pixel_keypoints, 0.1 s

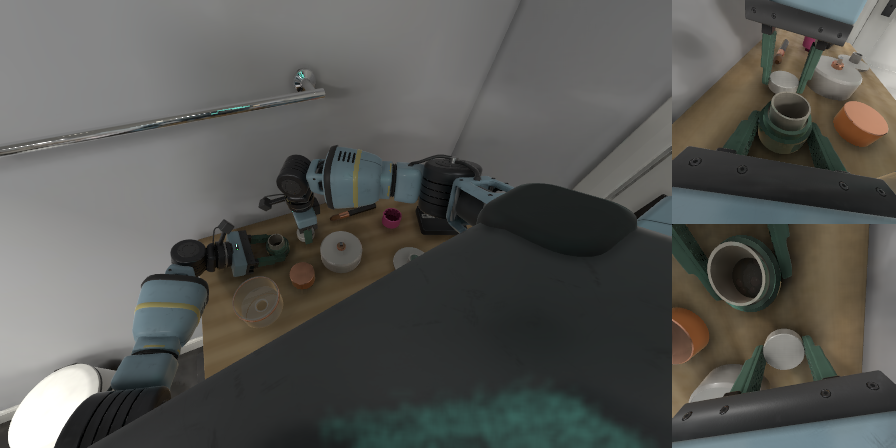R -88 23 690, 0 62 79, -37 -73 57, 49. L -165 66 667, 83 -7 55, 43 71 -55, 61. Base. Head -30 52. Camera 581, 0 -61 -79

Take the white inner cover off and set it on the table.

R464472514472525516466502508 L394543500445549504437520496 B500500500
